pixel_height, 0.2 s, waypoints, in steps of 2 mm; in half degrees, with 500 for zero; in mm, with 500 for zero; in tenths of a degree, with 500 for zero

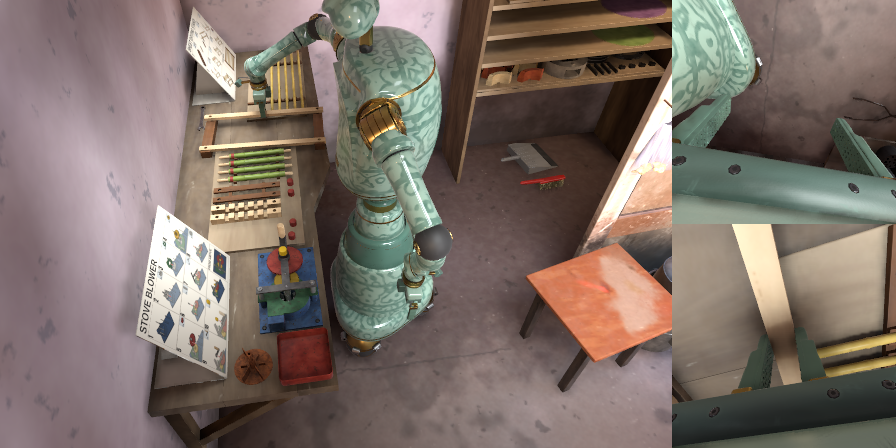R -357 1173 1745, -1 100 0, -6 0 100, 25. L 180 1384 927, -7 100 3, 7 4 -100, 110. Base. Camera 2020, -3 73 68, 100 4 0

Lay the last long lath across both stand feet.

R262112423499500500490 L407300318 B500500500
